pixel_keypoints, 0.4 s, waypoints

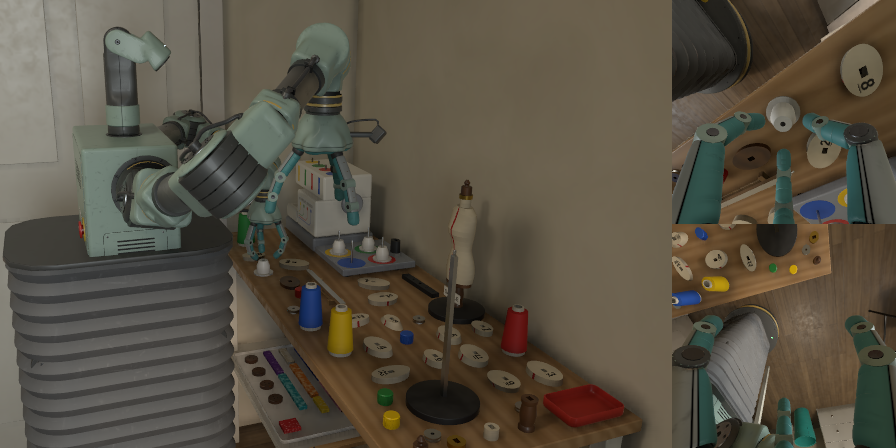R -24 -31 1117, -3 96 29, -37 26 -89, 142, tips 0 -82 147, 71 41 147, -71 41 147. L -197 78 1894, -3 96 29, -31 -29 91, 50, tips 0 33 146, 28 -17 147, -29 -17 147. Base. Camera 696, 3 -96 -29

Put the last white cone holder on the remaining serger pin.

R486360500502453500463489500i500500500 L426501506423555508430570504t500501501i501500500m500500500 B500500500
